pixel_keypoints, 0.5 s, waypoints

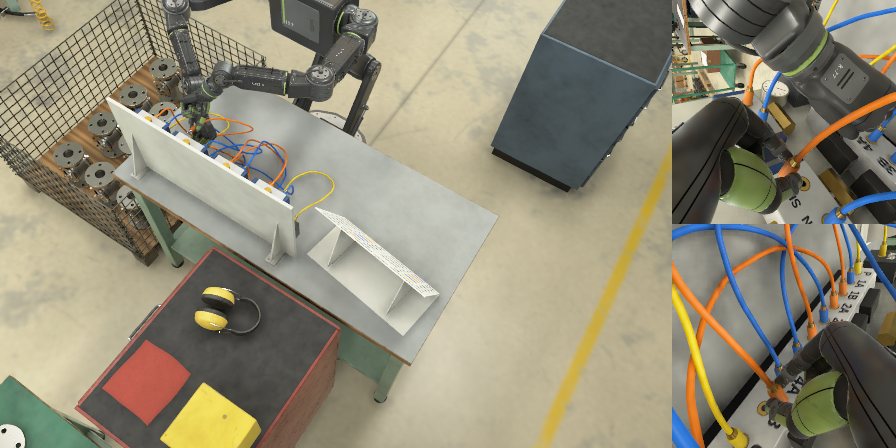R -494 -265 2019, -55 74 38, 81 59 1, 4, tips 15 33 124, 16 58 126, 6 44 64, -10 43 57, -22 41 51. L -462 -320 1868, -23 91 35, 79 38 -47, 3, tips 15 -34 124, 16 -59 126, 7 -45 63, -10 -43 56, -22 -42 51. Base. Camera 2550, 3 -48 -88

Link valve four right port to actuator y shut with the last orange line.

R372355502358392510360396510t501508498i501492497m500500500r500500500l500500500 L362310504362363511359362509t501492498i501508498m500500500r500500500l501501500 B500500500
